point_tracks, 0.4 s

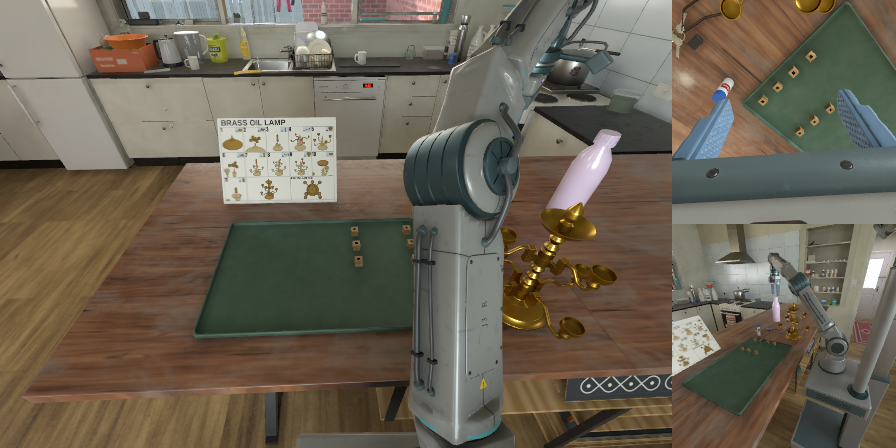R 325 -167 569, 0 76 65, -61 52 -61, 90. Base. Camera 1542, 0 -76 -65
0: (529.0, 68.6, 0.491)
1: (509.5, 127.7, 0.603)
2: (494.7, 147.0, 0.536)
base: (0.000, 0.000, 0.000)

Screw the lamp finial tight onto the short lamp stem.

0: (525.0, 71.5, 0.497)
1: (505.0, 129.5, 0.609)
2: (491.7, 149.0, 0.541)
